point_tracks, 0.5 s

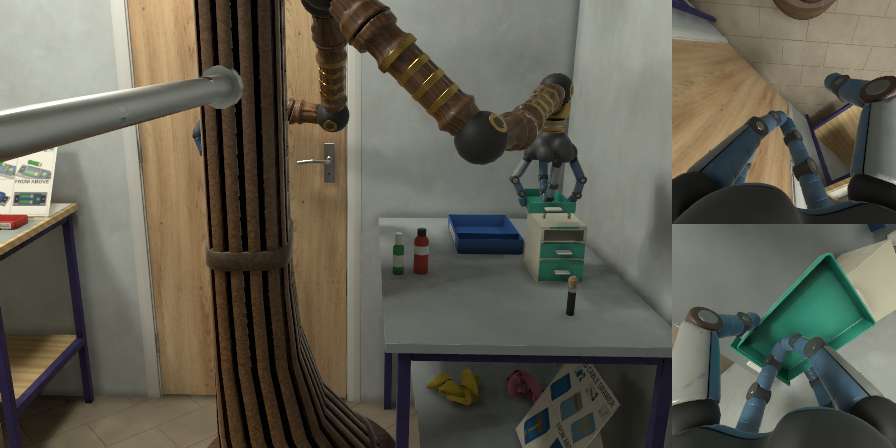R 548 -62 1688, 1 96 29, 100 -1 -2, 97, tips 0 -58 178, 7 0 179, -1 59 178, -5 -1 179. L -410 -190 2194, 1 96 28, -1 28 -96, 150, tips 0 85 178, 8 0 181, 0 -85 179, -4 0 181. Base. Camera 1460, -1 -96 -28
0: (549.5, 153.4, 1.653)
1: (523.0, 199.1, 1.689)
2: (568.2, 198.8, 1.687)
3: (0.000, -0.058, 0.178)
4: (0.007, 0.000, 0.179)
5: (-0.001, 0.059, 0.178)
6: (-0.005, -0.001, 0.179)
10: (211.7, 131.5, 2.161)
11: (208.9, 172.1, 2.112)
12: (218.4, 162.2, 2.276)
13: (0.000, 0.085, 0.178)
14: (0.008, 0.000, 0.181)
15: (0.000, -0.085, 0.179)
16: (-0.004, 0.000, 0.181)
base: (0.000, 0.000, 0.000)

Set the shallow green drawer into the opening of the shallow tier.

0: (587.1, 177.7, 1.575)
1: (561.6, 225.1, 1.612)
2: (603.5, 225.0, 1.606)
3: (0.000, -0.022, 0.165)
4: (-0.039, 0.000, 0.136)
5: (-0.002, 0.007, 0.155)
6: (0.042, 0.000, 0.137)
10: (211.8, 131.4, 2.161)
11: (208.9, 172.0, 2.113)
12: (218.4, 162.2, 2.275)
14: (-0.044, 0.000, 0.135)
16: (0.046, 0.000, 0.135)
